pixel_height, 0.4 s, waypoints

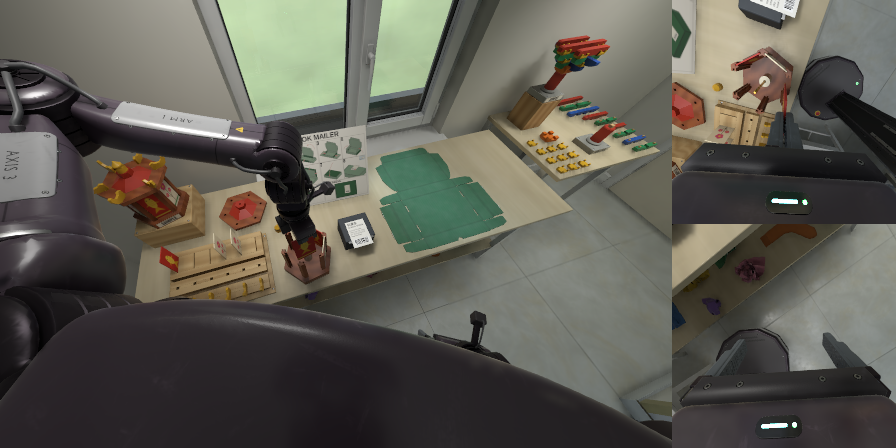R 292 685 47, 7 94 33, 97 0 -22, 110. L -91 530 281, 0 100 0, 49 0 -87, 2. Base. Camera 824, 0 85 52, 100 0 0

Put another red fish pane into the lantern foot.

R442339139500500500500 L307240274501504499498 B500500500
